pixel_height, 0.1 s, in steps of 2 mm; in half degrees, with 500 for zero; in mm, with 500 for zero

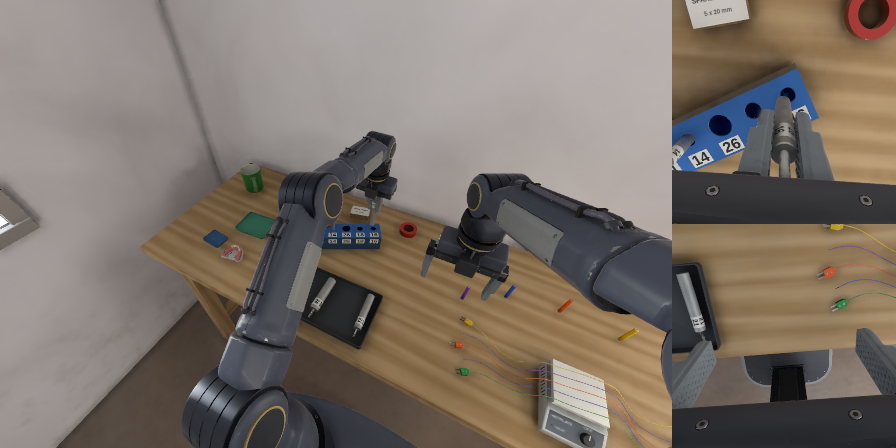R 242 490 324, 0 100 0, 89 0 -46, 110. L 121 589 668, 6 99 10, 87 0 -50, 15. Camera 1548, 0 71 71, 100 0 0

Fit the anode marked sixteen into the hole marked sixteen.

R453280529500500500500 L375207475500500500485
